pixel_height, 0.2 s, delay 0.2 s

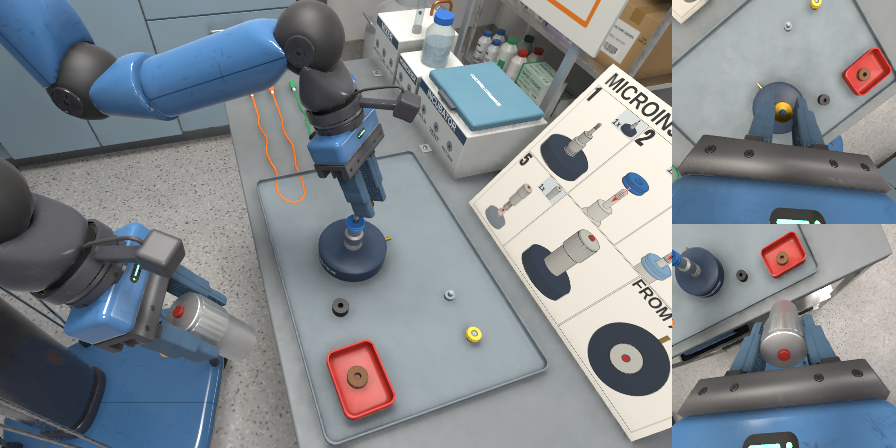R -120 396 174, 51 86 2, 3 0 -100, 46. L 62 418 372, 37 91 -21, -50 0 -87, 25. Camera 564, 3 79 62, 100 -4 0

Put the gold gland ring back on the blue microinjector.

R204324168500500500490 L361203135500500501475
